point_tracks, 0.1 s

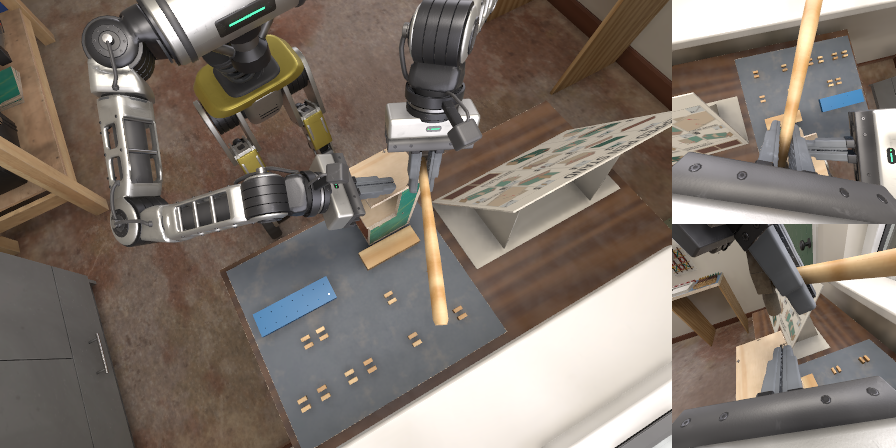R 85 -64 583, 88 -13 45, 31 89 -35, 1. L 129 -62 522, 7 69 72, -100 4 5, 12. Base. Camera 806, -6 -34 -94
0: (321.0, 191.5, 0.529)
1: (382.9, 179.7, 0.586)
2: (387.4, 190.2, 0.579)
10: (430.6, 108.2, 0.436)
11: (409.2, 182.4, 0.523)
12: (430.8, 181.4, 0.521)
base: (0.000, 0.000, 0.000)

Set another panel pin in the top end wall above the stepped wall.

0: (329.5, 189.9, 0.534)
1: (390.6, 178.0, 0.590)
2: (394.9, 188.0, 0.583)
10: (431.4, 106.5, 0.434)
11: (413.6, 181.0, 0.521)
12: (427.0, 180.4, 0.520)
